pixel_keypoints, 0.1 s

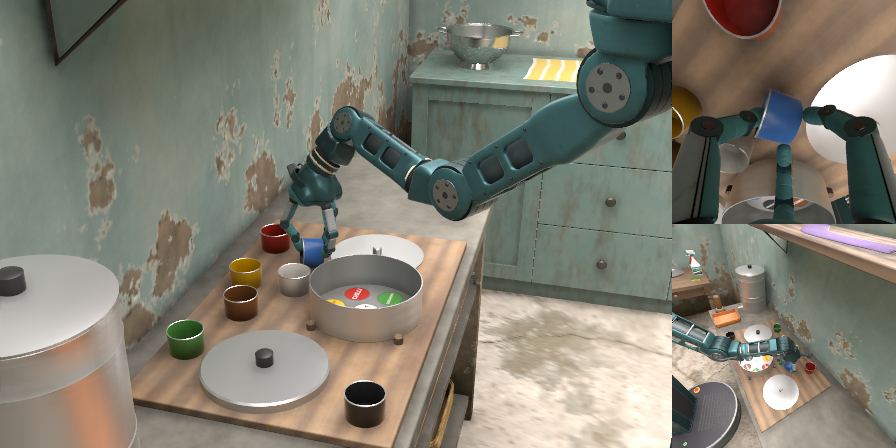R -37 38 1562, 1 91 42, 100 -1 0, 47, tips 0 -31 153, 28 16 152, -29 17 152. Base. Camera 758, -1 -91 -42

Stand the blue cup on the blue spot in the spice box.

R479441500464528500495528500t500505500i496498500m504498500 B500500500
